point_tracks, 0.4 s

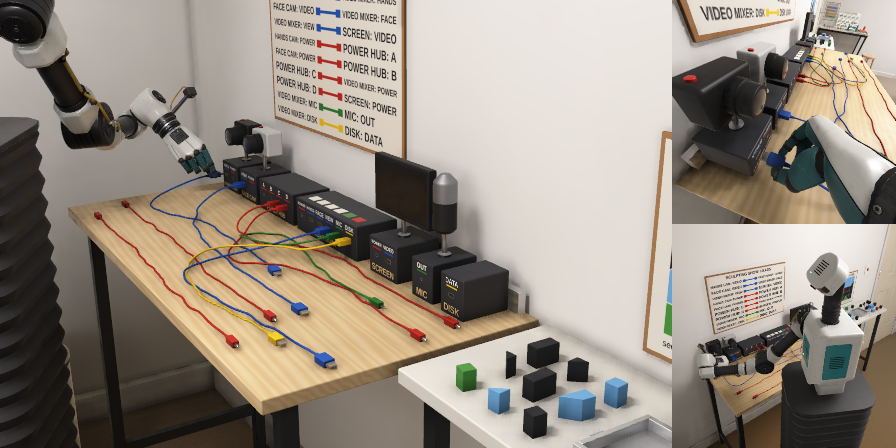R -311 -129 2201, 45 74 49, 49 26 -83, 8, tips 16 29 125, 16 60 125, 7 45 64, -10 42 57, -22 42 52. Base. Camera 600, -3 -95 -31
0: (184.4, 132.9, 2.142)
1: (208.0, 170.0, 2.213)
2: (212.3, 172.3, 2.189)
3: (0.016, 0.029, 0.125)
4: (0.016, 0.060, 0.125)
5: (0.007, 0.045, 0.064)
6: (-0.010, 0.042, 0.057)
7: (-0.022, 0.042, 0.052)
base: (0.000, 0.000, 0.000)

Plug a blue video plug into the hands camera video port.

0: (186.3, 134.1, 2.145)
1: (210.0, 171.6, 2.212)
2: (213.0, 173.3, 2.196)
3: (0.016, 0.035, 0.123)
4: (0.017, 0.054, 0.123)
5: (0.007, 0.044, 0.066)
6: (-0.010, 0.042, 0.058)
7: (-0.021, 0.041, 0.053)
